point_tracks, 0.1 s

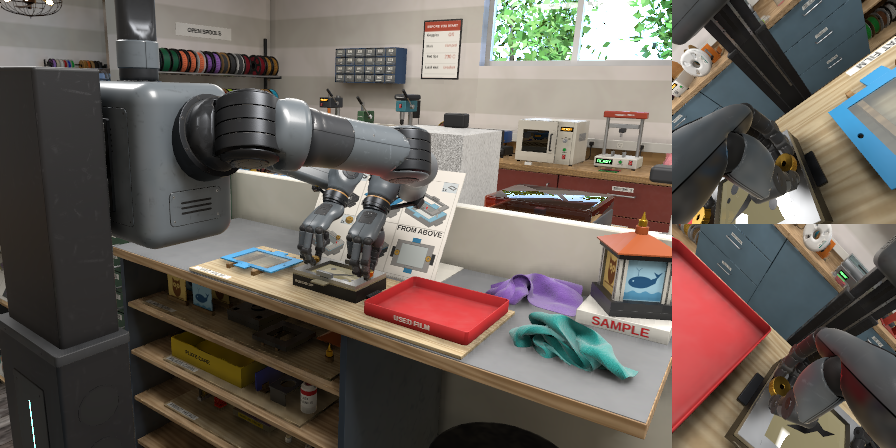R 71 105 1269, -5 97 25, -51 19 -84, 18, tips 17 30 123, 25 65 125, 6 62 124, -13 41 58. L -54 80 1361, -3 97 25, 56 -18 80, 18, tips 17 -30 123, 25 -64 125, 6 -65 125, -13 -41 58. Base. Camera 473, 2 -97 -24
0: (369.5, 218.0, 1.239)
1: (369.9, 267.1, 1.284)
2: (362.3, 271.4, 1.253)
3: (0.017, 0.030, 0.123)
4: (0.025, 0.065, 0.125)
5: (0.006, 0.062, 0.124)
6: (-0.013, 0.041, 0.058)
10: (314.0, 207.6, 1.332)
11: (317.4, 253.8, 1.376)
12: (308.1, 257.4, 1.346)
13: (0.017, -0.030, 0.123)
14: (0.025, -0.064, 0.125)
15: (0.006, -0.065, 0.125)
16: (-0.013, -0.041, 0.058)
base: (0.000, 0.000, 0.000)

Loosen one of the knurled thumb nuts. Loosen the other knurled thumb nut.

0: (369.2, 218.1, 1.240)
1: (366.4, 267.8, 1.280)
2: (366.5, 271.0, 1.258)
3: (0.018, 0.039, 0.121)
4: (0.024, 0.057, 0.123)
5: (0.006, 0.058, 0.123)
6: (-0.013, 0.042, 0.057)
10: (313.9, 208.0, 1.333)
11: (313.9, 254.7, 1.373)
12: (312.4, 257.5, 1.350)
13: (0.018, -0.041, 0.120)
14: (0.024, -0.057, 0.123)
15: (0.006, -0.058, 0.122)
16: (-0.013, -0.041, 0.057)
